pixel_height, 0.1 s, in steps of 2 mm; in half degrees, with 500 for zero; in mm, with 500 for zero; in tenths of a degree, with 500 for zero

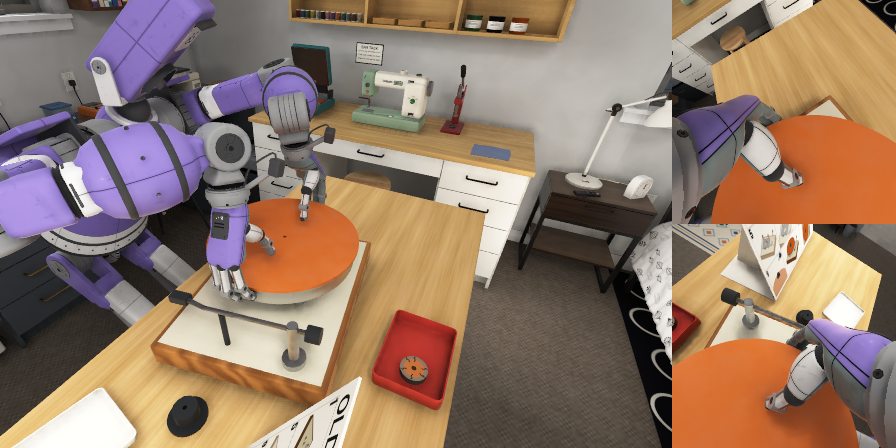R -120 414 454, 31 89 32, -31 42 -85, 72, tips 15 3 124, 21 91 125, 4 91 125, -12 91 121. L -41 415 652, -4 91 -42, -30 -41 -86, 72, tips 15 -3 125, 21 -90 125, 4 -91 125, -12 -91 121. Base. Camera 1423, 2 56 83, 100 -3 0

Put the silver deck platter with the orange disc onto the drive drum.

R261265505504499498485t500501500i500482500m500471494r501495500 L306214505496501501485i498517499m500530494r500507500 B500500500
